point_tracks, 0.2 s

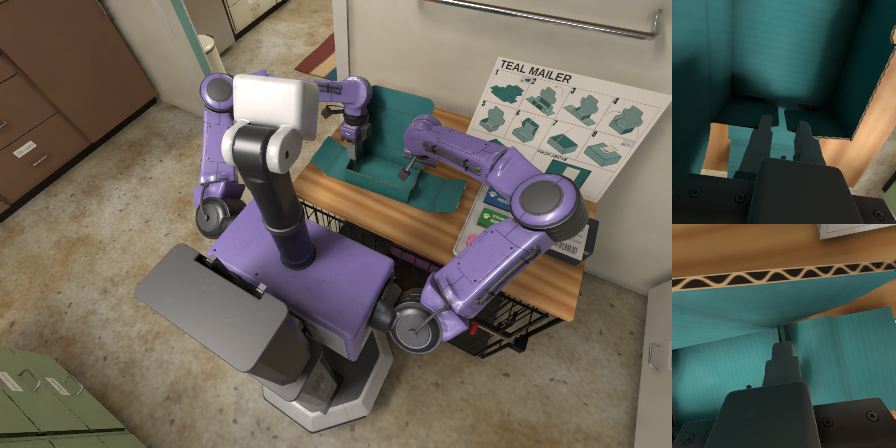R 264 -183 941, 27 14 95, 87 39 -30, 0. L 60 -231 994, 4 56 83, -47 74 -48, 27. Base. Camera 798, -7 -53 -85
0: (422.0, 147.9, 0.826)
1: (419.0, 161.4, 0.944)
2: (425.3, 163.6, 0.938)
10: (354.2, 119.3, 0.894)
11: (350.6, 155.4, 0.982)
12: (357.1, 146.2, 1.005)
base: (0.000, 0.000, 0.000)

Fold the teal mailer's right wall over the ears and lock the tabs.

0: (422.1, 148.2, 0.830)
1: (419.2, 161.8, 0.947)
2: (425.4, 164.0, 0.941)
10: (353.9, 121.3, 0.900)
11: (350.4, 156.8, 0.989)
12: (357.1, 147.3, 1.011)
